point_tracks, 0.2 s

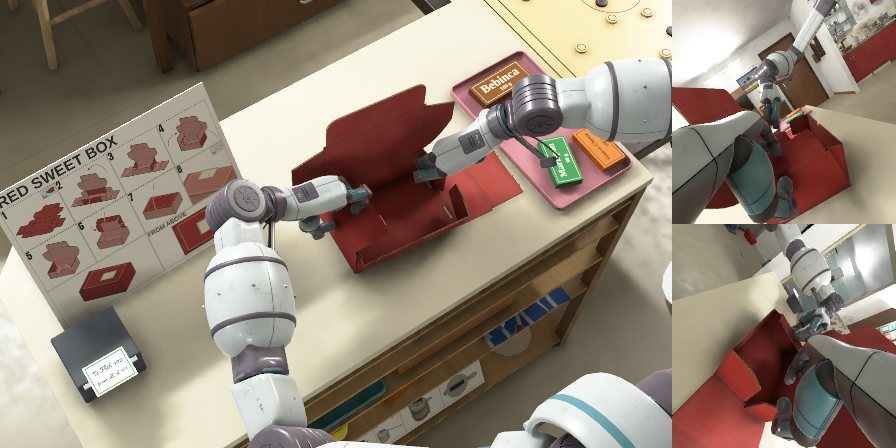R 190 -107 1854, -30 16 94, -87 37 -34, 13, tips 24 34 133, 26 81 135, 8 54 92. L 16 -12 1811, 37 29 88, -80 58 15, 20, tips 24 -29 133, 26 -86 133, 8 -54 88. Base. Camera 1627, 1 -51 -86
0: (461.5, 152.4, 1.741)
1: (442.2, 163.6, 1.859)
2: (427.7, 169.7, 1.848)
3: (0.024, 0.034, 0.133)
4: (0.026, 0.081, 0.135)
5: (0.008, 0.054, 0.092)
10: (318.7, 196.5, 1.704)
11: (334.7, 222.7, 1.814)
12: (352.2, 210.2, 1.808)
13: (0.024, -0.029, 0.133)
14: (0.026, -0.086, 0.133)
15: (0.008, -0.054, 0.088)
base: (0.000, 0.000, 0.000)

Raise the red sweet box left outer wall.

0: (467.1, 144.4, 1.733)
1: (449.9, 161.8, 1.850)
2: (434.9, 166.7, 1.840)
3: (0.024, 0.035, 0.133)
4: (0.025, 0.082, 0.135)
10: (319.4, 197.5, 1.708)
11: (335.1, 223.8, 1.817)
12: (352.5, 211.4, 1.811)
13: (0.024, -0.030, 0.132)
14: (0.025, -0.087, 0.135)
15: (0.008, -0.054, 0.089)
